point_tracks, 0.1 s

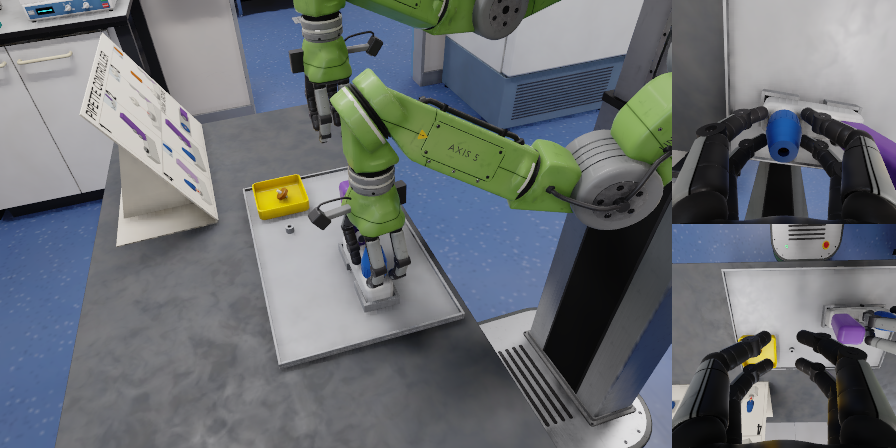R -9 -163 781, 7 76 65, 27 61 -75, 27, tips 18 -21 147, 18 22 147, -18 21 147, -18 -21 146. L 58 61 704, 8 76 64, -40 -57 72, 35, tips 18 26 146, 18 -26 146, -18 -26 147, -18 25 146. Base. Camera 570, -7 -76 -65
0: (323.6, 54.4, 0.704)
1: (326.1, 119.4, 0.799)
2: (333.6, 132.2, 0.764)
3: (0.018, -0.021, 0.147)
4: (0.018, 0.022, 0.147)
5: (-0.018, 0.021, 0.147)
6: (-0.018, -0.021, 0.146)
10: (371.4, 200.2, 0.627)
11: (365.3, 252.2, 0.724)
12: (382.2, 275.4, 0.684)
13: (0.018, 0.026, 0.146)
14: (0.018, -0.026, 0.146)
15: (-0.018, -0.026, 0.147)
16: (-0.018, 0.025, 0.146)
base: (0.000, 0.000, 0.000)

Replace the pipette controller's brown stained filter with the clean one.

0: (323.7, 54.4, 0.704)
1: (326.2, 119.5, 0.799)
2: (333.7, 132.3, 0.763)
5: (-0.018, 0.020, 0.146)
6: (-0.018, -0.022, 0.147)
10: (370.8, 199.7, 0.627)
11: (362.9, 252.4, 0.723)
12: (383.9, 274.2, 0.685)
14: (0.018, -0.027, 0.146)
15: (-0.018, -0.027, 0.147)
16: (-0.018, 0.027, 0.146)
